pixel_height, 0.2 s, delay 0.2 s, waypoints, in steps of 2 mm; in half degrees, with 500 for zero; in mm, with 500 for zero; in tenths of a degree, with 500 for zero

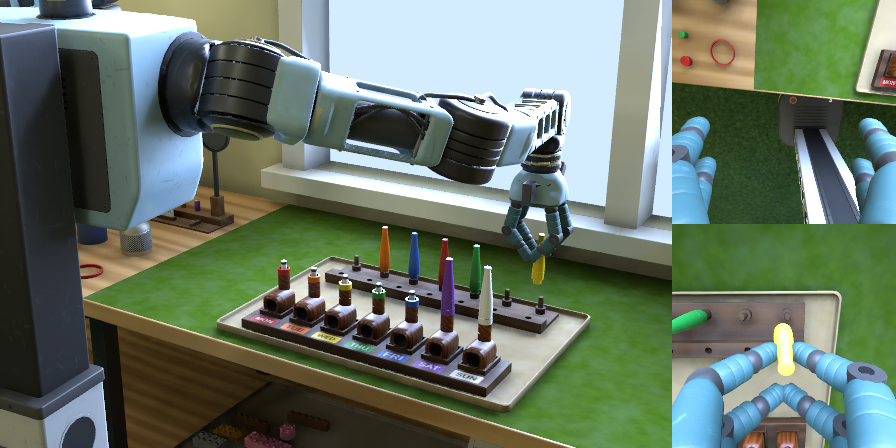R 307 534 1392, 1 100 0, 84 0 -54, 6, tips 19 -11 130, 19 12 130, -19 4 128, -19 -6 128. L -360 352 1480, 0 100 0, 89 0 -46, 112, tips 19 66 131, 19 -66 131, -19 -66 131, -19 66 131. Base. Camera 1439, 0 33 94, 100 1 0

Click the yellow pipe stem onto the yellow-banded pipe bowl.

R477233473499501500494t500517491i500473484m500481487r500519488 L109126544500500500500 B500500500
